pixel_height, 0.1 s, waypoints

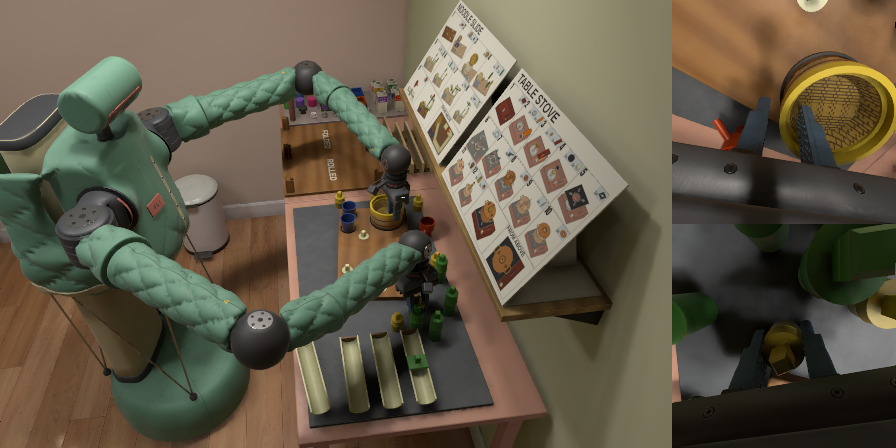R 187 1124 913, 9 98 -18, -89 0 -45, 32. L 144 1057 1245, 0 100 -1, -33 1 95, 28. Camera 1155, -3 66 75, 100 4 0

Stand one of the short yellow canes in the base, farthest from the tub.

R415296070500511500490 L392203131500499501500
